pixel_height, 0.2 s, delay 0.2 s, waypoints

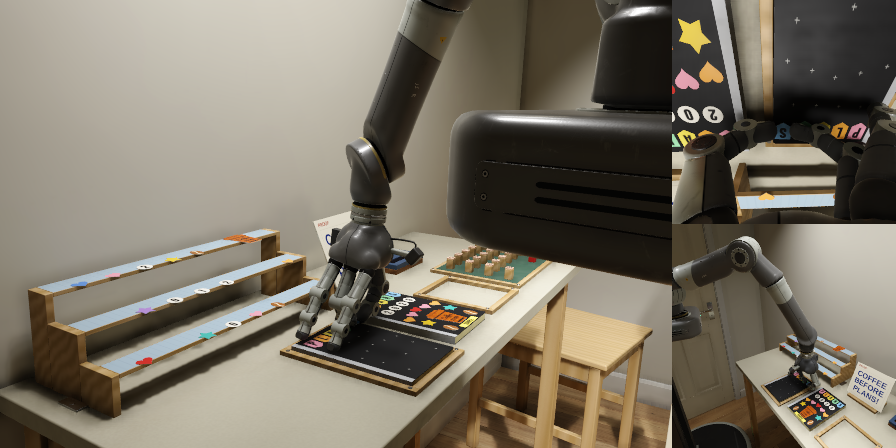R 41 379 992, -9 100 0, -55 -5 -83, 14, tips 0 -21 158, 30 112 167, 0 17 160, -30 112 167. Base. Camera 399, 0 21 98, 100 -2 0

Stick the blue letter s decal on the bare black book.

R354322017501500500486t500502499i500501499m500497499r500500501 B500500500
